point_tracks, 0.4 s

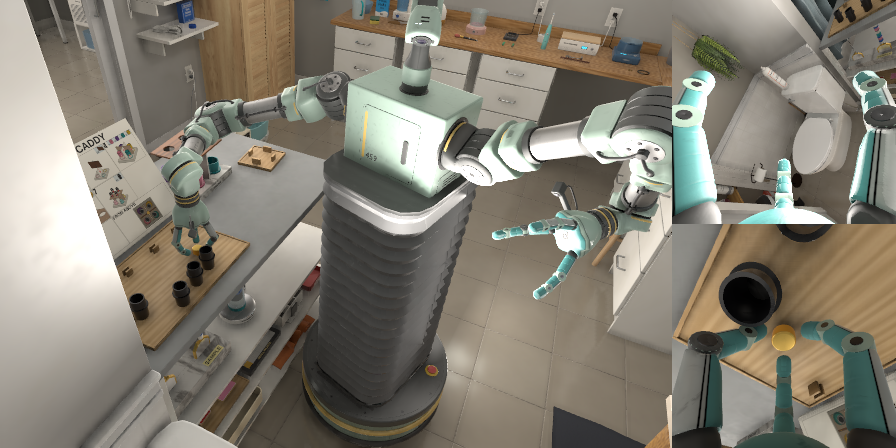R -377 59 1264, -4 78 63, -97 -17 15, 41, tips 0 -29 146, 25 14 146, -25 14 147. L 355 53 880, -94 32 -14, -26 -37 89, 142, tips 0 82 147, 71 -41 147, -71 -41 147. Base. Camera 897, 5 -78 -63
0: (188.9, 209.6, 1.188)
1: (206.3, 246.8, 1.259)
2: (185.2, 242.8, 1.268)
3: (0.000, -0.029, 0.146)
4: (0.025, 0.014, 0.146)
5: (-0.025, 0.014, 0.147)
10: (578.0, 230.1, 0.897)
11: (498.5, 234.1, 0.953)
12: (552.0, 270.5, 0.808)
13: (0.000, 0.082, 0.147)
14: (0.071, -0.041, 0.147)
15: (-0.071, -0.041, 0.147)
base: (0.000, 0.000, 0.000)

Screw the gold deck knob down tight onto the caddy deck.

0: (189.2, 212.1, 1.193)
1: (206.6, 249.1, 1.264)
2: (185.3, 245.0, 1.273)
10: (578.1, 230.1, 0.897)
11: (498.6, 234.2, 0.953)
12: (552.1, 270.5, 0.808)
